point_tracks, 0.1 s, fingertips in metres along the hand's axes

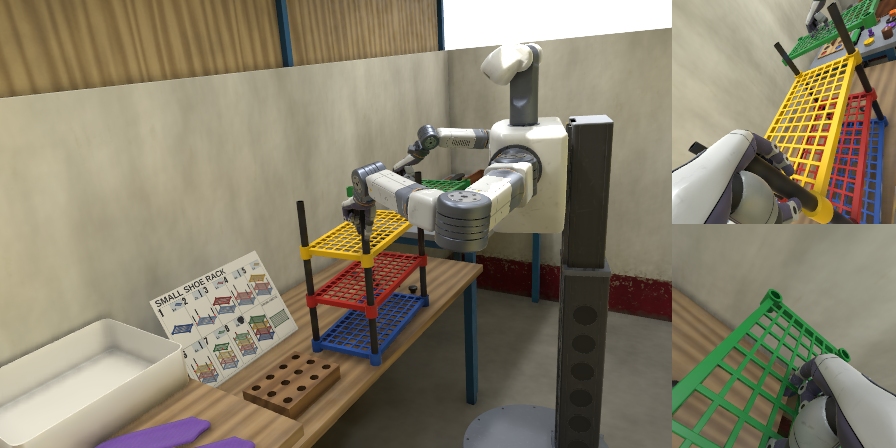R 262 -138 2011, 9 95 30, -81 -10 57, 32, tips 15 14 124, 15 77 125, 6 45 62, -10 43 56, -22 42 51. L 78 22 1394, 5 89 45, 25 43 -87, 24, tips 15 -27 124, 23 -66 125, 6 -66 125, -10 -41 64, -22 -40 58. Base. Camera 848, -10 -95 -30
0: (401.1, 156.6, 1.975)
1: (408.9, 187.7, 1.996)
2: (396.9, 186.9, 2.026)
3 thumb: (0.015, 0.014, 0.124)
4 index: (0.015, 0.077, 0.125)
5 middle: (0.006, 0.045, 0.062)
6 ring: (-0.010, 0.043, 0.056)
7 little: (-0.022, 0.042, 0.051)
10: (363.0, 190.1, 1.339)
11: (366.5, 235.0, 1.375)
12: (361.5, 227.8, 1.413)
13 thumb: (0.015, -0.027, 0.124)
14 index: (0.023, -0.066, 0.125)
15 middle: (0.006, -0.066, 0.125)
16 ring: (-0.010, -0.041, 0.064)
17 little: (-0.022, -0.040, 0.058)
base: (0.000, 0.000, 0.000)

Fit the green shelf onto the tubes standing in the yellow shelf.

0: (400.2, 156.5, 1.974)
1: (406.3, 187.5, 2.000)
2: (397.8, 186.9, 2.021)
3 thumb: (0.016, 0.030, 0.122)
4 index: (0.017, 0.061, 0.123)
6 ring: (-0.011, 0.042, 0.056)
7 little: (-0.021, 0.041, 0.052)
10: (362.7, 196.8, 1.345)
11: (366.5, 241.0, 1.380)
12: (362.4, 235.1, 1.413)
13 thumb: (0.015, -0.031, 0.124)
14 index: (0.023, -0.061, 0.125)
15 middle: (0.006, -0.062, 0.125)
16 ring: (-0.010, -0.040, 0.066)
17 little: (-0.021, -0.039, 0.060)
